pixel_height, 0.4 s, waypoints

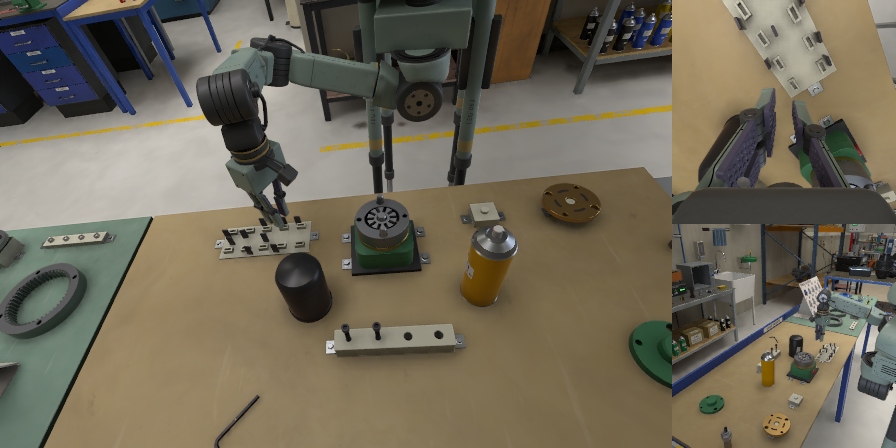R -188 472 456, 0 100 0, 58 0 82, 17. Base. Camera 600, -11 75 65, 99 15 0

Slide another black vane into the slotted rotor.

R241233078500461501501 B500500500
